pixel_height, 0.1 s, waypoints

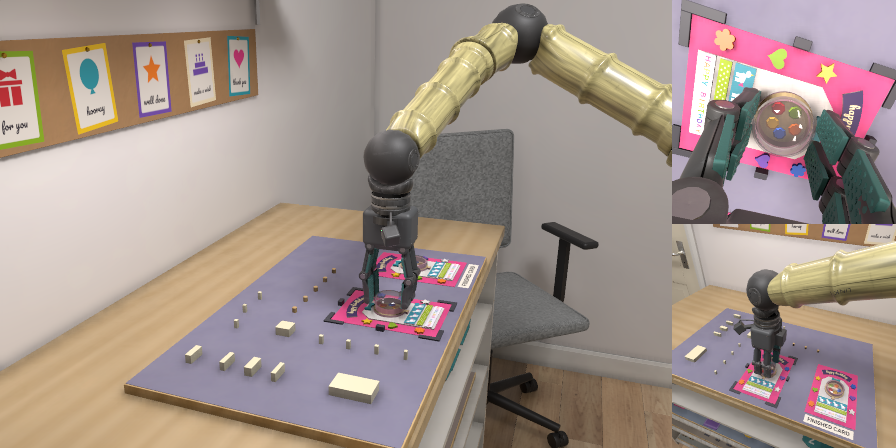R 86 443 970, 1 100 0, -93 1 36, 51. Camera 498, 0 31 95, 100 1 0

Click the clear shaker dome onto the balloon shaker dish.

R389294048500500500498
